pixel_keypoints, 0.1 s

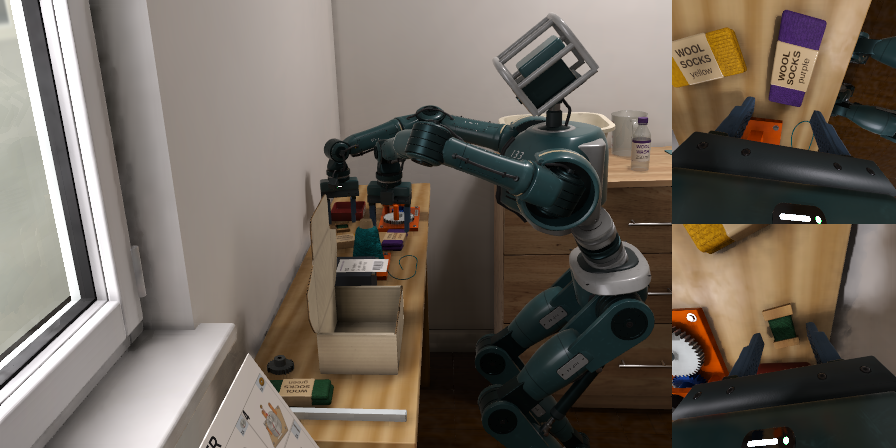R 16 -15 2095, 7 95 31, -100 8 -2, 60. L 146 7 1887, 5 93 36, 97 4 -25, 78. Base. Camera 1484, -7 -95 -32

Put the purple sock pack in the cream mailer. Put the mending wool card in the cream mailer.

R502433500518489500491493500 L554443524573506521538505521
